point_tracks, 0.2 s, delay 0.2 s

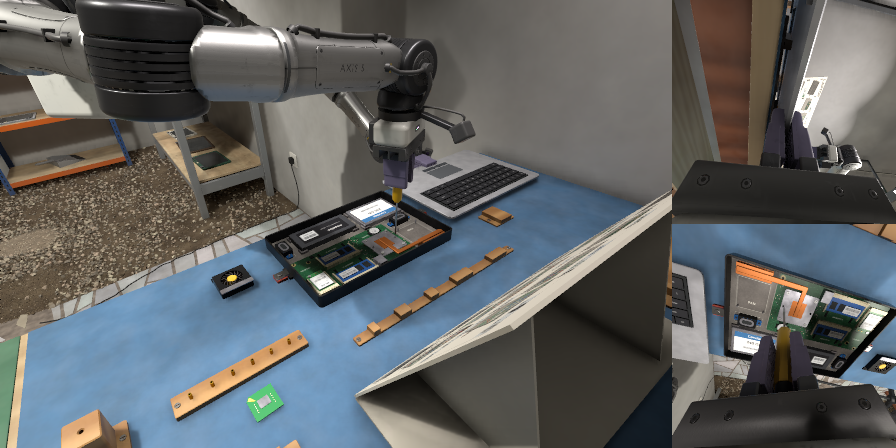R 106 -80 601, 7 84 54, -49 50 -72, 16. L 244 -155 943, 55 42 -72, -6 -84 -54, 5. Base. Camera 406, -7 -84 -54
0: (400.2, 103.4, 0.536)
1: (401.6, 171.6, 0.614)
2: (393.9, 180.3, 0.588)
10: (396.6, 152.0, 1.029)
11: (427.6, 160.3, 0.936)
12: (426.9, 168.9, 0.949)
base: (0.000, 0.000, 0.000)

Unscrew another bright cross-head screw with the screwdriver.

0: (406.6, 106.1, 0.525)
1: (409.3, 179.0, 0.591)
2: (397.7, 180.6, 0.588)
10: (396.6, 152.2, 1.029)
11: (427.5, 161.1, 0.937)
12: (427.0, 168.1, 0.948)
